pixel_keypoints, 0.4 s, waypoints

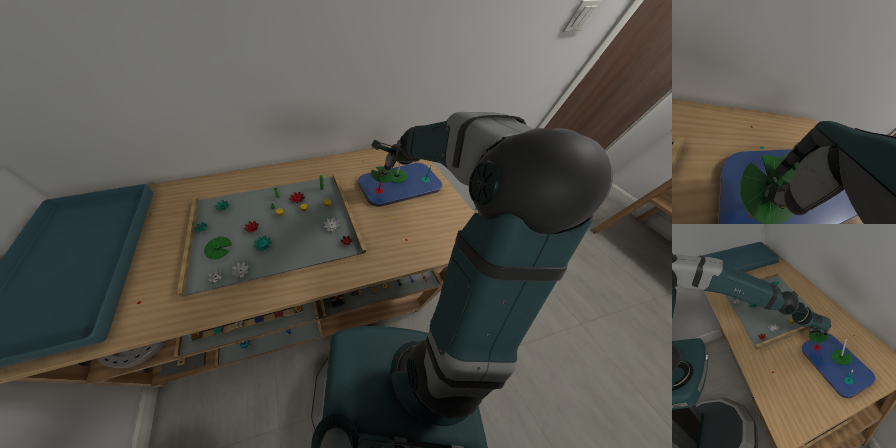R 167 -184 770, -27 49 83, 38 -74 56, 6, tips 16 30 124, 16 60 126, 7 44 65. Camera 615, 0 -61 -80

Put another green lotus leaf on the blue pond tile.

R562395546545434544546430536t500507499i501494498m500500500
